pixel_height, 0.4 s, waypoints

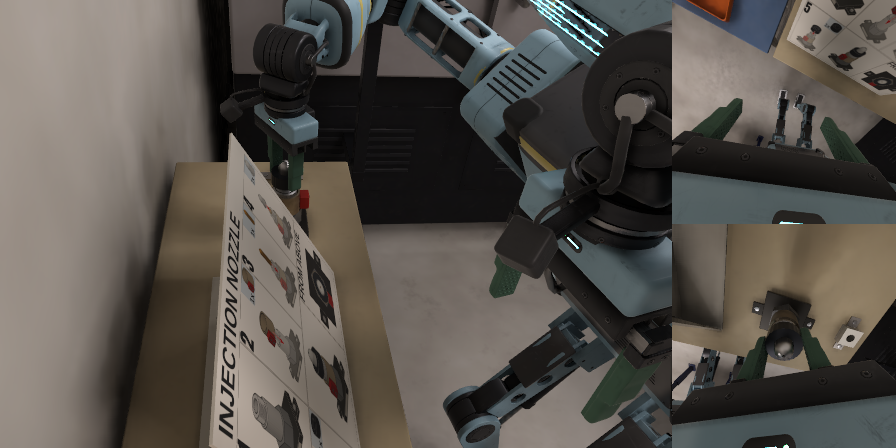R -46 524 743, 1 100 0, -60 0 80, 46. L 187 325 264, 0 100 0, -34 0 94, 110. Base. Camera 636, 5 64 76, 100 -7 0

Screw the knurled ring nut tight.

R284174112500577500490 L548337311 B500500500
